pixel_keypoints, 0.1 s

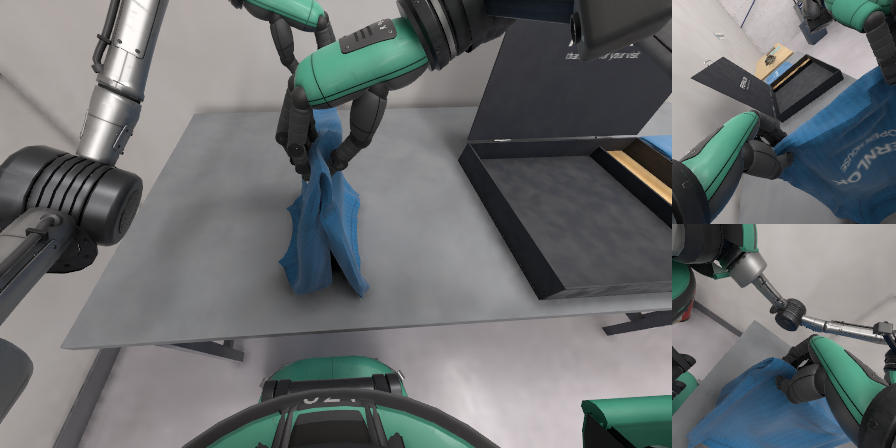R -16 -61 249, -22 58 79, -97 -8 -21, 4, tips 15 41 122, 20 60 125, 4 60 124, -12 57 122, -28 57 110. L -34 -231 374, 20 56 80, -98 17 12, 5, tips 16 -40 123, 21 -61 126, 4 -60 125, -13 -55 122, -27 -56 109. Base. Camera 460, 1 -58 -81

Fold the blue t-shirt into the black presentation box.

R520145376492389422474384422t503521490i500484494m500495498r500498499l500500500 L446116431471268448483263448t502476489i499516494m501507497r500500500l500499500
